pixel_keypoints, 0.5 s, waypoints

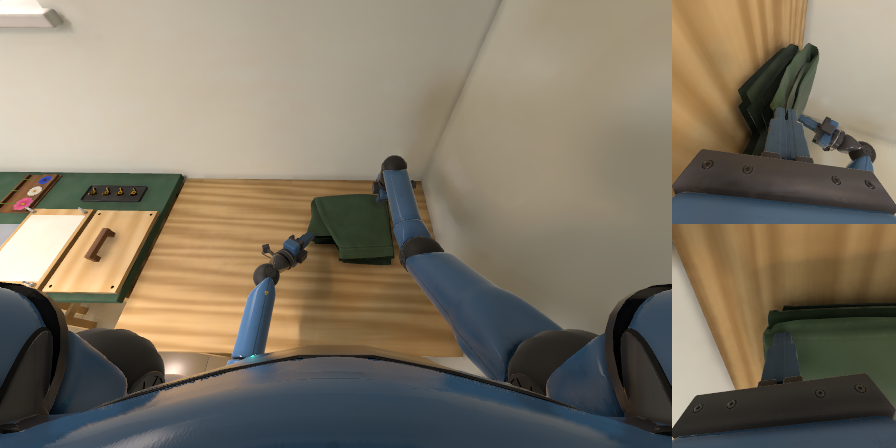R 179 -101 955, -2 35 94, 8 93 -35, 0. L -96 44 853, 48 -49 72, 18 -75 -63, 2. Base. Head 0 57. Camera 1639, 0 -54 -84

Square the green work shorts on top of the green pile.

R549440502543459502543466502 L451547504472512499471522507 B500500500
